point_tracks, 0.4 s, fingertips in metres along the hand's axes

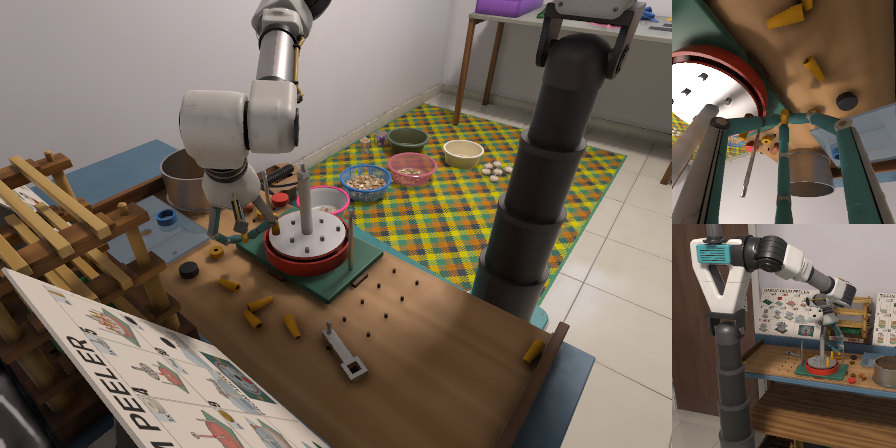R -168 17 769, -7 48 88, -97 -22 5, 8, tips 0 -11 198, 10 7 199, -7 4 198. Base. Camera 567, -2 -80 -60
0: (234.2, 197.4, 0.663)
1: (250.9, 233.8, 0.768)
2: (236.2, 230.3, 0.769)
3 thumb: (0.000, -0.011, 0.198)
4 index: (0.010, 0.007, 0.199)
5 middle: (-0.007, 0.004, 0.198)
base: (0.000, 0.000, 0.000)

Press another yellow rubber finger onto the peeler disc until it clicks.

0: (229.0, 120.7, 0.648)
1: (260.7, 182.2, 0.722)
2: (249.9, 186.6, 0.719)
3 thumb: (0.000, -0.002, 0.195)
4 index: (0.000, -0.006, 0.193)
5 middle: (-0.003, 0.002, 0.196)
